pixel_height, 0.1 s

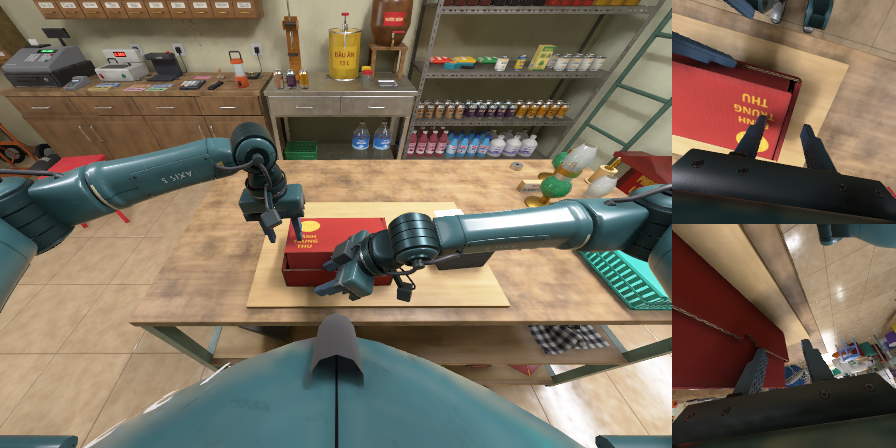R -21 411 245, -62 77 16, -26 -1 -97, 48. L -110 382 334, 7 100 2, -100 8 -4, 48. Base. Head 0 46. Camera 516, 0 72 69, 100 0 0

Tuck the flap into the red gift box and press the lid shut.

R325277107501500500501 L285237127500500501500
